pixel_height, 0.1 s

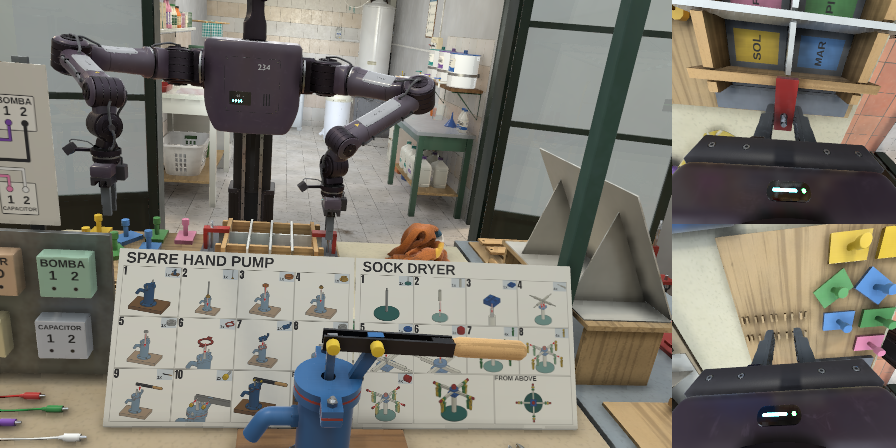R -526 469 1293, 0 100 1, -9 -1 100, 27. L 26 576 1512, 0 100 0, -9 0 100, 26. Base. Camera 664, 3 34 94, 100 -8 0

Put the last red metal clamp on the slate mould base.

R109207194 L328233087500500500515 B500500500
